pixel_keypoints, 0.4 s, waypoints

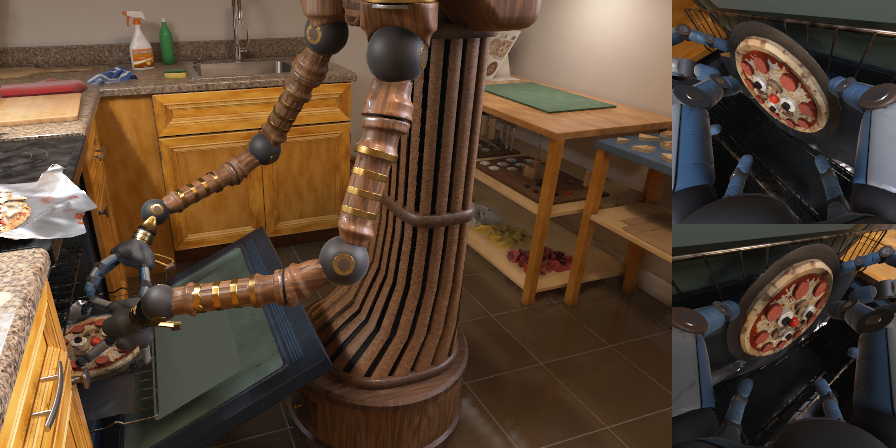R -633 213 1504, -29 88 -37, -36 -46 -81, 162, tips 0 -91 179, 91 0 179, 0 90 179, -91 0 179. L -573 289 1344, -66 40 63, 61 78 13, 162, tips 0 91 179, 91 0 179, 0 -90 179, -91 0 179. Base. Camera 1353, 0 -90 -43

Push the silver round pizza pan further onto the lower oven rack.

R295553499296626497254593501t500501500i500500500m500500500r500501500 L292649498295706498250629499t500499500i500500500m500500500r500500500 B500500500
